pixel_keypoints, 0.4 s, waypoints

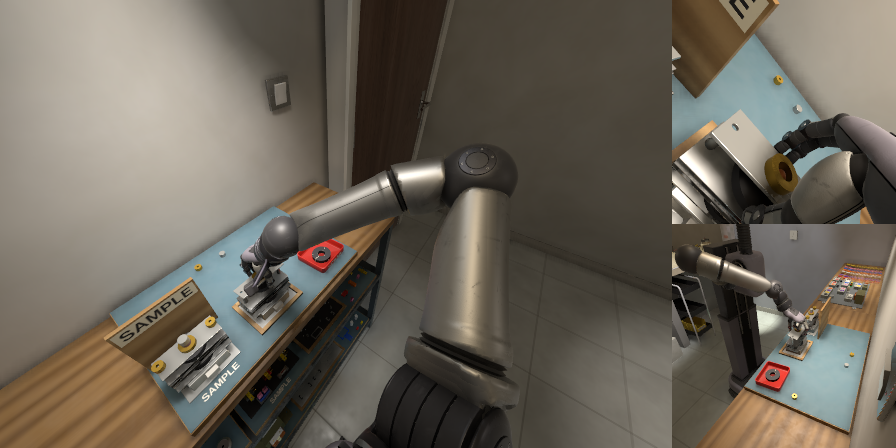R -174 123 558, 0 75 66, -81 -39 44, 49, tips 12 9 105, 20 71 105, 5 69 105, -9 36 47. Base. Camera 583, 0 -74 -67

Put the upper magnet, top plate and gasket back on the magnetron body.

R414532514434593518418576507t501502500i500499500m500499500r500500500 B500500500
